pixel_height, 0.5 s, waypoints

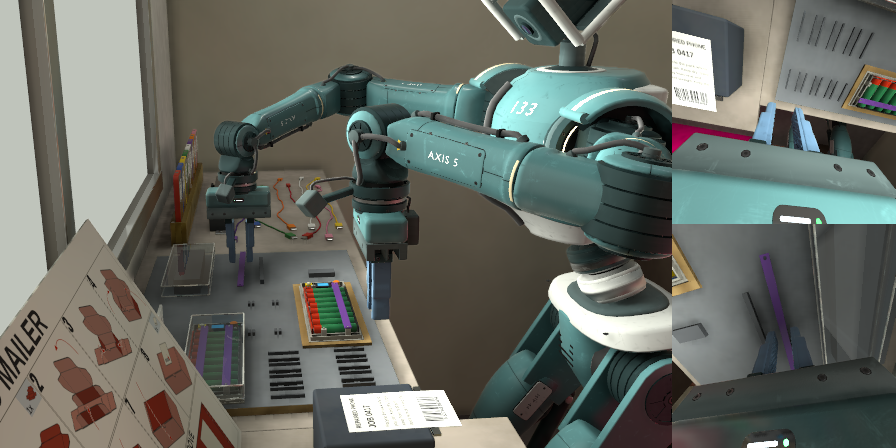R -171 439 1347, 0 100 0, -100 0 -9, 19. L 50 353 889, 0 100 0, -11 0 99, 24. Base. Camera 485, 0 27 96, 100 0 0

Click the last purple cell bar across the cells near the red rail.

R240261032500500500500 L377303133
